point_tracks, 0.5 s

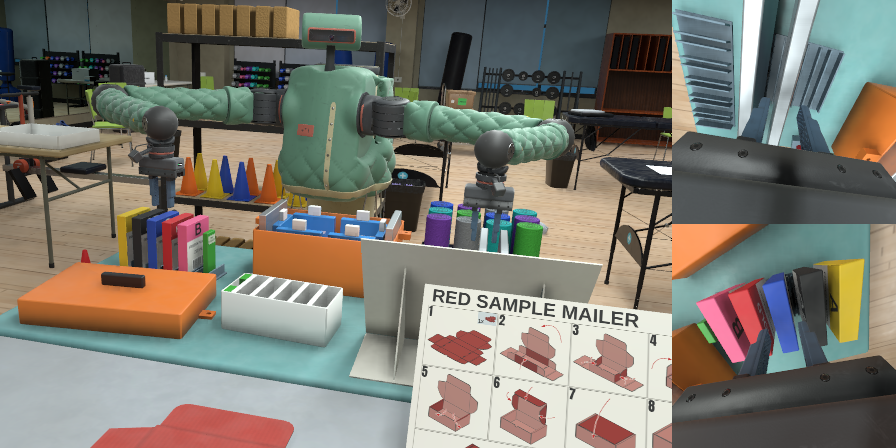R -460 -58 1572, -4 96 27, -95 -13 30, 36. L 352 29 1409, -4 96 27, -96 -11 24, 36. Camera 586, 5 -96 -27
0: (160.4, 156.2, 1.540)
1: (171.1, 202.3, 1.564)
2: (152.9, 199.8, 1.580)
10: (488.8, 186.0, 1.377)
11: (470.9, 234.0, 1.416)
12: (495.1, 236.7, 1.402)

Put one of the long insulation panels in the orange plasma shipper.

0: (160.4, 156.3, 1.539)
1: (171.2, 202.4, 1.563)
2: (152.9, 199.9, 1.580)
10: (486.9, 202.1, 1.387)
11: (469.2, 249.3, 1.426)
12: (493.2, 252.1, 1.412)
